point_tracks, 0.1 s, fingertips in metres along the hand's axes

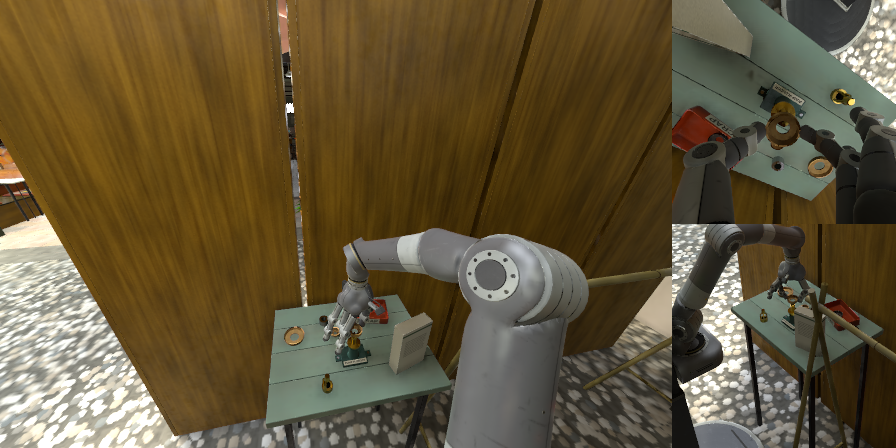R 63 345 752, -2 92 40, -78 24 -58, 43, tips 0 -36 176, 30 95 176, 0 31 177, -30 96 176. Base. Camera 776, 0 -91 -42
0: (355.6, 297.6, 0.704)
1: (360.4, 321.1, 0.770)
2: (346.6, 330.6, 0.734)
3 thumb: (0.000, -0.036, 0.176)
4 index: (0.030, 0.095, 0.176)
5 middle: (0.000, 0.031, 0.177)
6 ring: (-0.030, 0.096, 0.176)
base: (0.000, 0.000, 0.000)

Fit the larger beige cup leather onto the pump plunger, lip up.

0: (355.3, 299.1, 0.705)
1: (358.5, 323.4, 0.767)
2: (348.0, 330.7, 0.739)
3 thumb: (0.000, -0.027, 0.173)
5 middle: (0.000, 0.017, 0.174)
